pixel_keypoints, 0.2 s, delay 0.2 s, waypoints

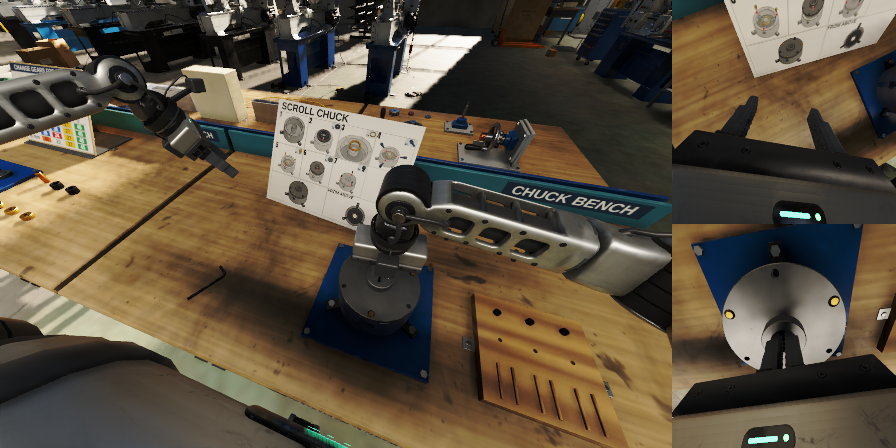R 85 105 438, 0 68 73, 97 17 -15, 6. L -256 -141 521, 42 38 83, 56 61 -56, 70. Base. Head 19 47. Camera 493, 0 -68 -73

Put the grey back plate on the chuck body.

R552520502537577499548581501 L338350500396422498385396500 B500500500 E500499
